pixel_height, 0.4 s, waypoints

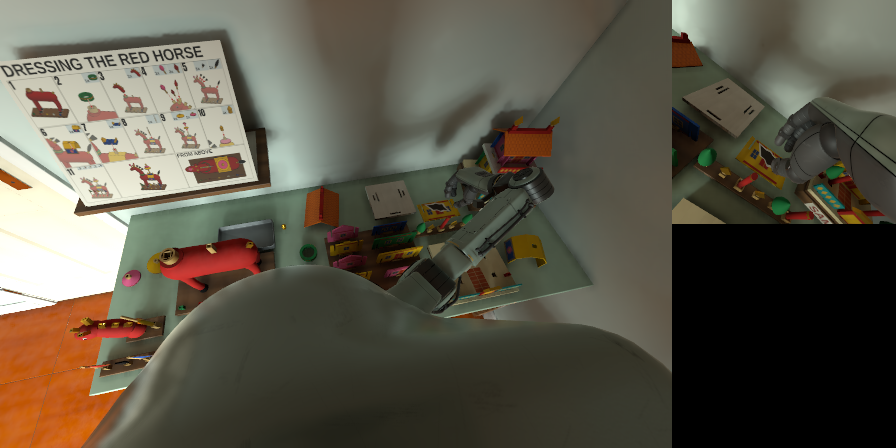R 394 693 491, -3 100 4, -26 -5 96, 21, tips 19 36 149, 31 76 150, 8 77 150, -14 48 80. Base. Head -19 60. Camera 840, 0 87 49, 100 0 0

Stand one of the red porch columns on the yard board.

R487202135502508499500t500500500i500499500r500500500
